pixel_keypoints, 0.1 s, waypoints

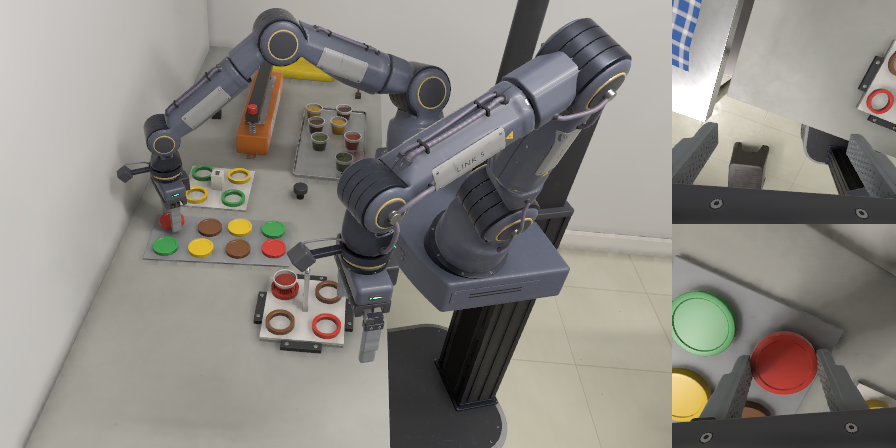R -376 -14 1411, -8 76 65, -49 -60 64, 54. L 27 135 866, -8 76 65, -24 -65 72, 110. Base. Camera 962, 8 -76 -65

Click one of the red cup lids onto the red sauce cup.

R347427473356505476347479473 L527550500507592500531696500
